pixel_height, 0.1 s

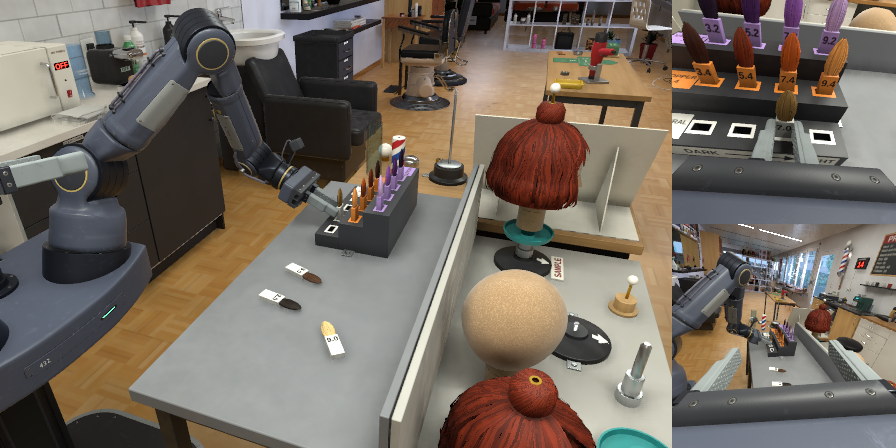R -326 201 525, 62 7 78, 77 -24 -59, 110. L -11 507 1011, 84 44 -32, -36 0 -93, 21. Base. Camera 559, -1 48 88, 100 2 0

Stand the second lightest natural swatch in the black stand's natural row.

R050163358500500500500 L334208052500500500521 B500500500
